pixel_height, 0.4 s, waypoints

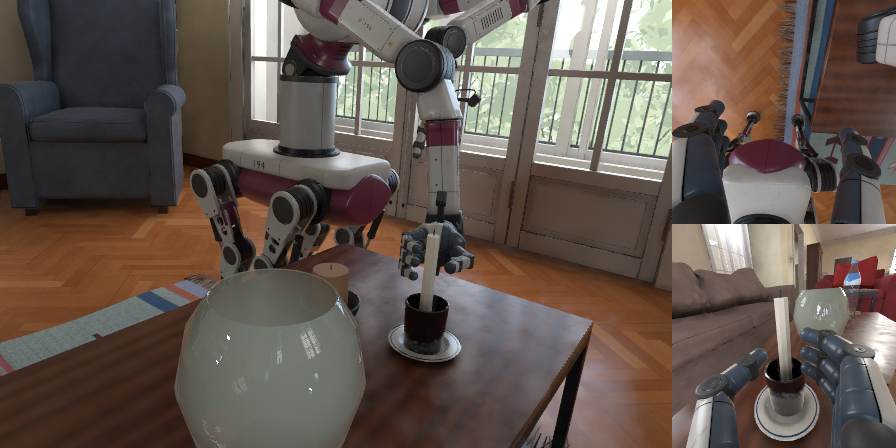R 169 296 738, -29 -4 -96, -96 -1 29, 38, tips 0 -29 145, 23 27 146, 0 27 146, -23 27 146. L 237 177 1163, 0 100 0, -63 0 -78, 126, tips 0 76 145, 23 -74 147, 0 -74 147, -23 -74 147. Camera 424, 1 31 95, 100 -5 0

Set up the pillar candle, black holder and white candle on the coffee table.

R438229164500500500515t500493500i500508500m500507500r500507500 L433147248
